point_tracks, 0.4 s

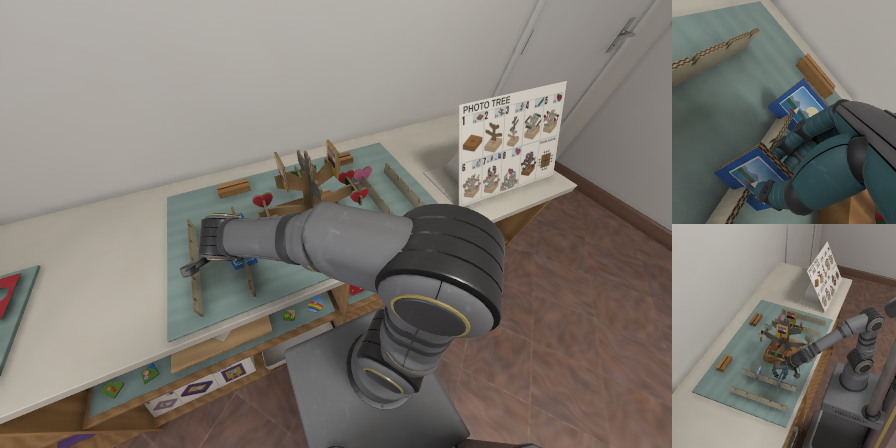R -228 68 582, 0 63 77, -40 -71 58, 18, tips 13 24 105, 18 54 106, 3 54 105. Base. Head -23 51. Camera 577, 0 -63 -78
0: (220.6, 219.0, 0.489)
1: (240.1, 257.9, 0.571)
2: (237.3, 245.6, 0.593)
3: (0.013, 0.024, 0.105)
4: (0.018, 0.054, 0.106)
5: (0.003, 0.054, 0.105)
base: (0.000, 0.000, 0.000)
head: (-0.405, 0.888)

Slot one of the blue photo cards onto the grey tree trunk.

0: (221.8, 221.3, 0.494)
1: (240.9, 259.3, 0.576)
2: (238.3, 247.5, 0.597)
3: (0.013, 0.027, 0.105)
4: (0.018, 0.052, 0.106)
5: (0.004, 0.053, 0.105)
head: (-0.403, 0.887)
